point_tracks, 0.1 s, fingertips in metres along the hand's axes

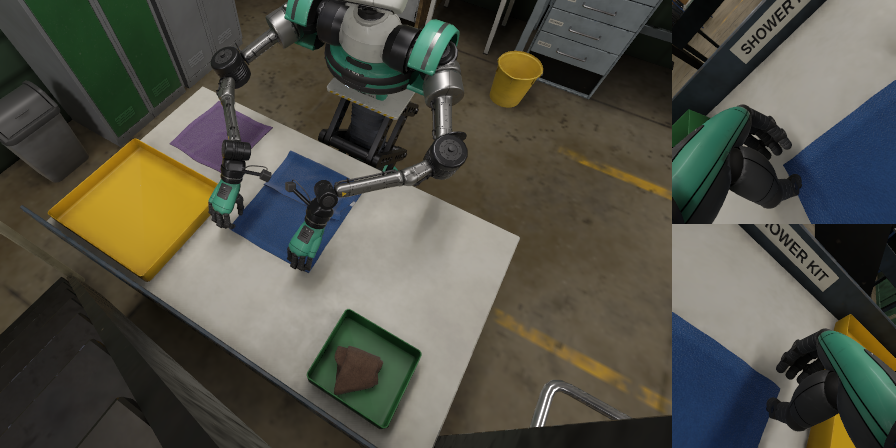R -301 -18 1143, 0 47 88, -47 78 -41, 32, tips 15 24 124, 21 71 125, 4 71 125, -13 71 122, -28 73 109. L -95 86 1087, 2 47 88, 57 -73 38, 32, tips 15 -23 124, 21 -70 125, 4 -70 125, -13 -71 122, -27 -73 109. Base. Camera 1044, 1 -50 -86
0: (224.1, 195.9, 1.037)
1: (239.5, 210.5, 1.153)
2: (229.5, 223.9, 1.132)
3 thumb: (0.015, 0.024, 0.124)
4 index: (0.021, 0.071, 0.125)
5 middle: (0.004, 0.071, 0.125)
6 ring: (-0.013, 0.071, 0.122)
7 little: (-0.028, 0.073, 0.109)
10: (297.4, 234.8, 0.981)
11: (307.2, 246.4, 1.096)
12: (296.1, 260.3, 1.077)
13 thumb: (0.015, -0.023, 0.124)
14 index: (0.021, -0.070, 0.125)
15 middle: (0.004, -0.070, 0.125)
16 ring: (-0.013, -0.071, 0.122)
17 little: (-0.027, -0.073, 0.109)
base: (0.000, 0.000, 0.000)

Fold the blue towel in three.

0: (224.9, 198.1, 1.044)
1: (240.2, 212.3, 1.161)
2: (230.1, 225.8, 1.140)
3 thumb: (0.015, 0.023, 0.124)
4 index: (0.021, 0.071, 0.126)
5 middle: (0.004, 0.070, 0.125)
10: (297.4, 236.4, 0.988)
11: (307.1, 247.8, 1.104)
12: (296.2, 261.6, 1.085)
15 middle: (0.004, -0.071, 0.125)
17 little: (-0.027, -0.074, 0.109)
